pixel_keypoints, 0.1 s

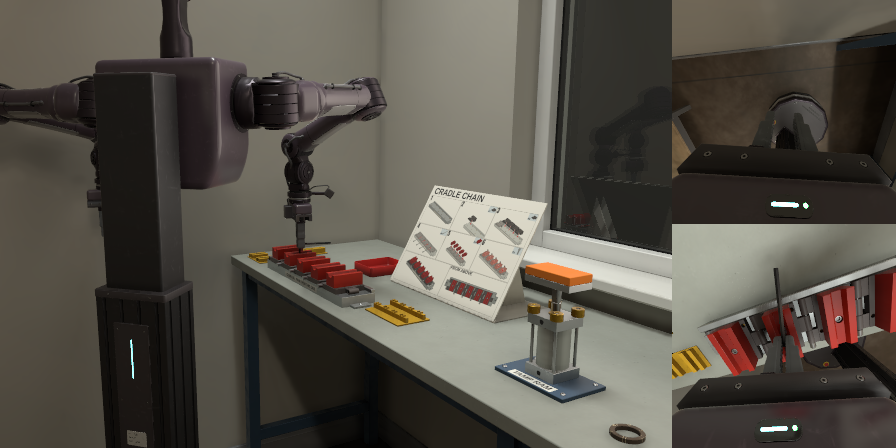R -102 57 1829, 1 99 17, 26 16 -95, 4. L -635 22 1783, 0 99 17, 95 -5 31, 26. Base. Camera 471, 0 -98 -17

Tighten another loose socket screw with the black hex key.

R463466501462527497466528504 L273447500 B500500500
